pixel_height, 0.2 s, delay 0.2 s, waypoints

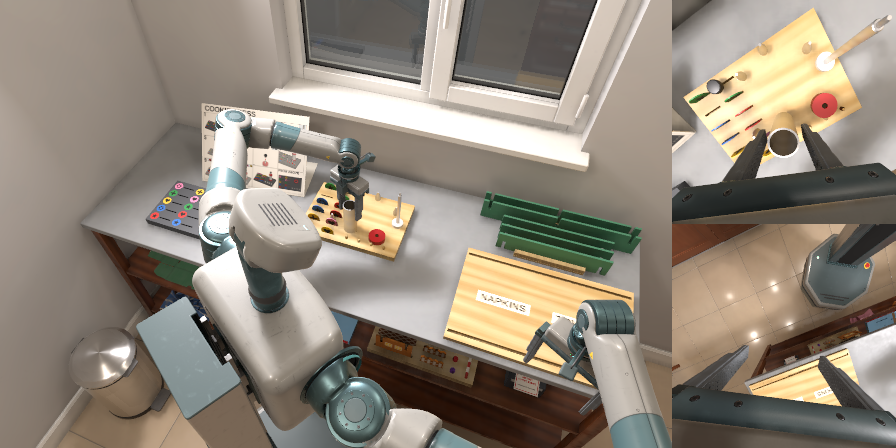R 419 997 391, 0 100 0, -60 0 80, 128. L -2 1217 1074, 0 100 0, 71 0 -71, 64. Base. Camera 1330, -3 77 64, 100 4 0

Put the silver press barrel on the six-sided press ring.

R556380333500500500500 L349210113499499501473 B500500500
